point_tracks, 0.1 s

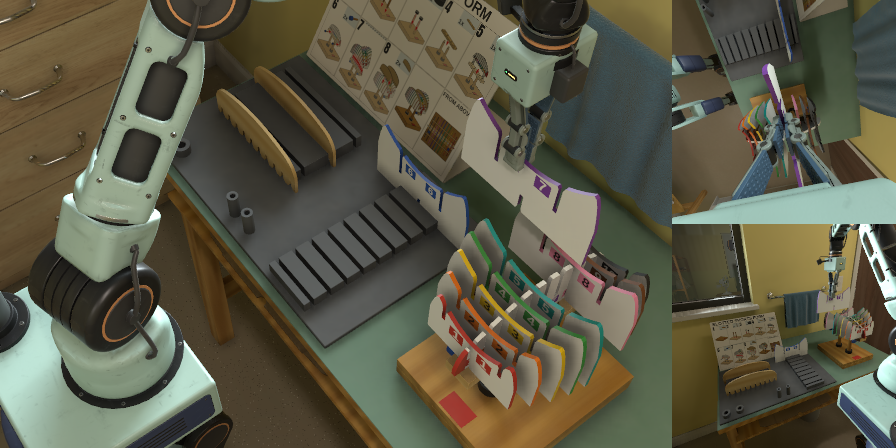R 226 -89 1064, 1 61 80, 80 -48 35, 5. Base. Camera 1195, -1 -61 -80
0: (536.9, 77.5, 0.969)
1: (512.3, 154.7, 1.060)
2: (527.3, 145.5, 1.068)
base: (0.000, 0.000, 0.000)

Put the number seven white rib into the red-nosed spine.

0: (569.3, 84.8, 0.931)
1: (542.8, 163.4, 1.023)
2: (555.0, 155.7, 1.030)
